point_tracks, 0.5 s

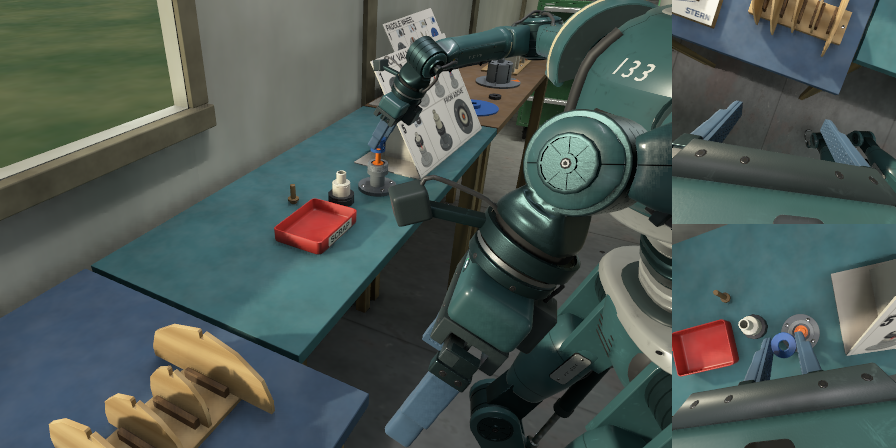R 93 -184 1109, -38 65 66, 53 -43 73, 31. L 72 123 415, -40 77 50, 37 -36 86, 110. Base. Camera 538, -1 -86 -51
0: (403.7, 94.0, 1.030)
1: (372.1, 142.5, 1.091)
2: (383.1, 135.2, 1.128)
10: (506.6, 267.3, 0.355)
11: (438.4, 330.6, 0.471)
12: (402.1, 430.3, 0.360)
base: (0.000, 0.000, 0.000)

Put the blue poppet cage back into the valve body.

0: (402.7, 91.6, 1.055)
1: (373.7, 137.8, 1.124)
2: (383.3, 132.4, 1.152)
